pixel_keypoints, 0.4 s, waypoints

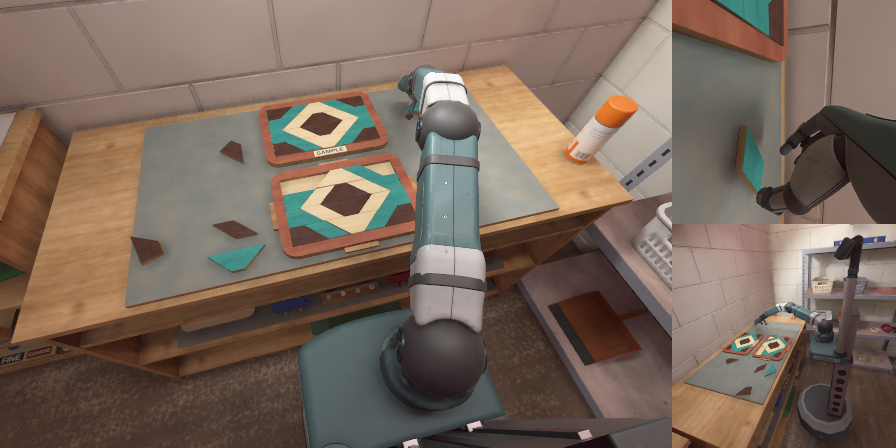R 268 -417 1026, 56 9 83, -57 -68 46, 31, tips 15 15 124, 15 79 126, 6 44 74. Base. Head -13 57. Camera 712, 0 -54 -84

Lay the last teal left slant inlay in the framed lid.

R564295529582322528575313523t500500500i499500500m500500500 B500500500
